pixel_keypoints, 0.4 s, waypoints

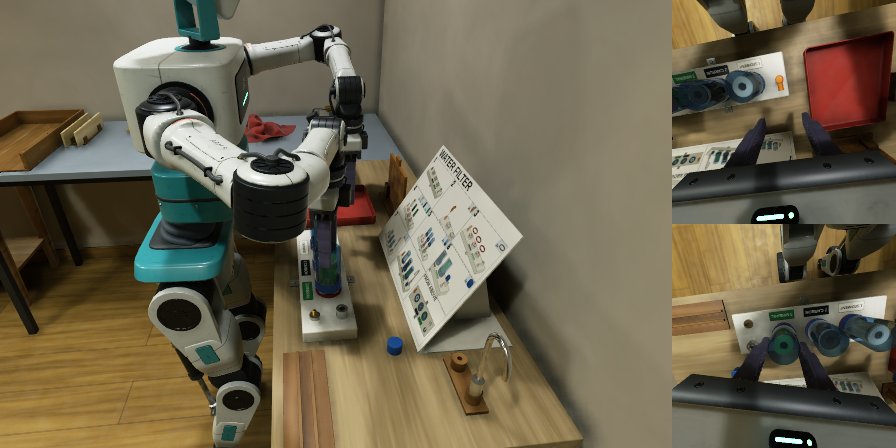R -17 61 895, -1 85 52, 16 -51 84, 54. L 30 -80 1091, 0 85 53, -8 -52 85, 66. Base. Camera 648, 0 -85 -52

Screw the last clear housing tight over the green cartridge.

R491468500478549520505536482 L511386500 B500500500
